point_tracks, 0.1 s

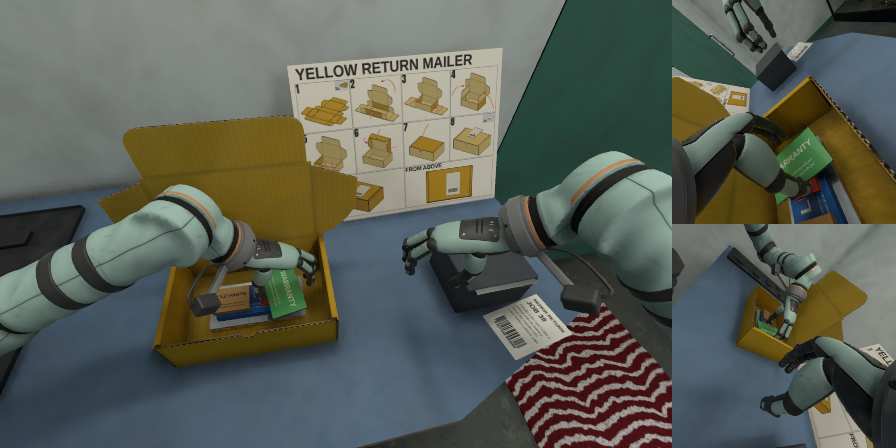R 131 67 419, -13 63 76, -93 -35 13, 45, tips 12 11 104, 17 68 106, 4 68 105. L -79 99 496, 0 67 74, -92 30 -27, 63, tips 12 -1 104, 18 -77 105, 3 -77 105. Base. Head 0 35. Camera 1285, 0 -67 -74
0: (474.8, 215.0, 0.327)
1: (456.0, 282.3, 0.415)
2: (409.1, 264.4, 0.423)
3: (0.012, 0.011, 0.104)
4: (0.017, 0.068, 0.106)
5: (0.004, 0.068, 0.105)
10: (274.0, 237.7, 0.406)
11: (259.3, 294.9, 0.484)
12: (309.6, 276.4, 0.507)
13: (0.012, -0.001, 0.104)
14: (0.018, -0.077, 0.105)
15: (0.003, -0.077, 0.105)
base: (0.000, 0.000, 0.000)
head: (0.002, 0.612)

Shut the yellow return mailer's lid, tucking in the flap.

0: (474.9, 215.0, 0.328)
1: (455.9, 282.1, 0.415)
2: (409.3, 264.4, 0.423)
3: (0.012, 0.011, 0.105)
4: (0.017, 0.069, 0.105)
10: (275.4, 237.1, 0.407)
11: (260.1, 294.5, 0.485)
12: (310.9, 275.7, 0.508)
15: (0.003, -0.078, 0.105)
